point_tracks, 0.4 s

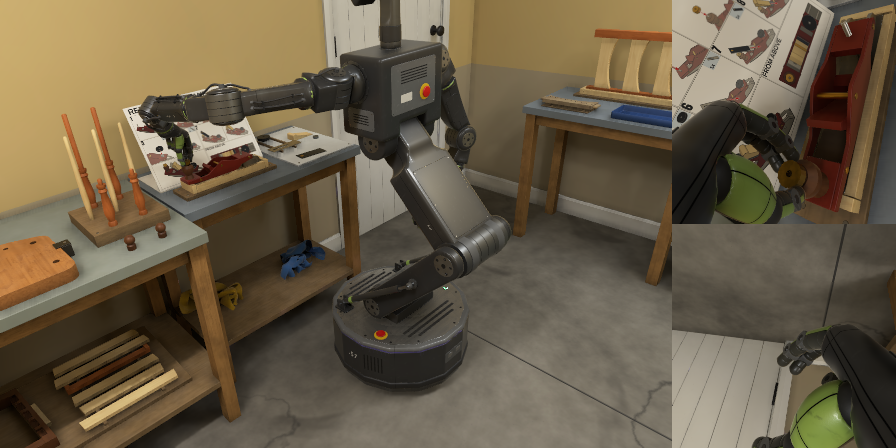R 370 -57 2170, -12 -50 86, -13 86 49, 70, tips 15 5 124, 24 89 125, 6 90 126, -10 40 66, -22 39 60. L -486 -205 1635, 8 88 47, -8 48 -88, 19, tips 15 -29 124, 25 -64 126, 6 -62 125, -10 -43 56, -22 -42 51. Base. Camera 1443, -7 -88 -48
0: (429.2, 224.0, 2.067)
1: (423.8, 200.5, 2.148)
2: (419.2, 218.9, 2.192)
3: (0.015, 0.005, 0.124)
4: (0.024, 0.089, 0.125)
5: (0.006, 0.090, 0.126)
6: (-0.010, 0.040, 0.066)
7: (-0.022, 0.039, 0.060)
10: (175.7, 123.1, 1.578)
11: (182.0, 161.6, 1.617)
12: (186.2, 157.1, 1.652)
13: (0.015, -0.029, 0.124)
14: (0.025, -0.064, 0.126)
15: (0.006, -0.062, 0.125)
16: (-0.010, -0.043, 0.056)
17: (-0.022, -0.042, 0.051)
base: (0.000, 0.000, 0.000)

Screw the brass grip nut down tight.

0: (429.3, 224.0, 2.067)
1: (423.9, 200.5, 2.148)
2: (419.3, 218.9, 2.191)
3: (0.015, 0.004, 0.125)
4: (0.024, 0.089, 0.126)
7: (-0.021, 0.039, 0.060)
10: (176.5, 122.7, 1.578)
11: (187.0, 161.3, 1.612)
12: (182.6, 156.8, 1.655)
13: (0.015, -0.022, 0.124)
14: (0.025, -0.071, 0.126)
15: (0.006, -0.073, 0.125)
16: (-0.010, -0.042, 0.058)
17: (-0.021, -0.042, 0.051)
